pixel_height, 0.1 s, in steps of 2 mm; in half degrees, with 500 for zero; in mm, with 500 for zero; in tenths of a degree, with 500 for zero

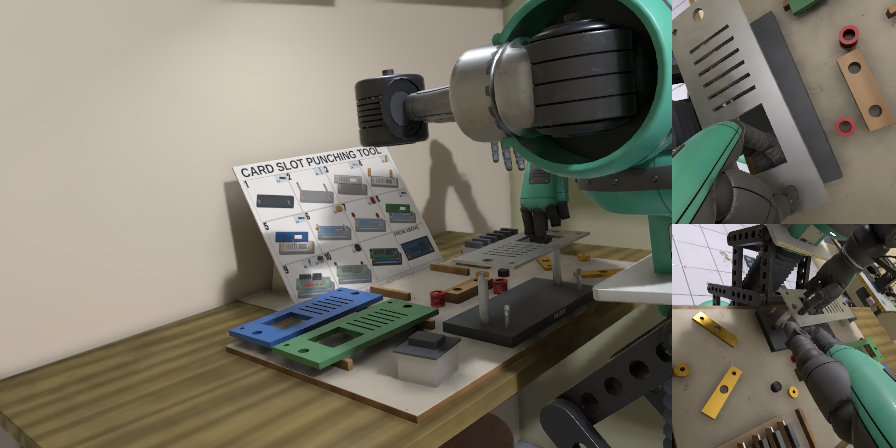R 377 174 1371, 1 100 -1, -10 -1 -100, 30, tips 56 104 74, 27 143 97, 5 153 102, -18 142 101, -40 123 85. L 345 246 1100, 32 82 47, 43 -57 70, 10, tips 17 -43 121, 23 -69 125, 6 -67 124, -10 -43 56, -22 -42 51. Base. Camera 1178, -2 18 98, 100 9 0

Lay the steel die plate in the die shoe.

R517169502500500500501t500500500i500500500r500503496l501500500 L543228465499503500490t503491496i499514496m500507497r500500500l500500500 B500500500
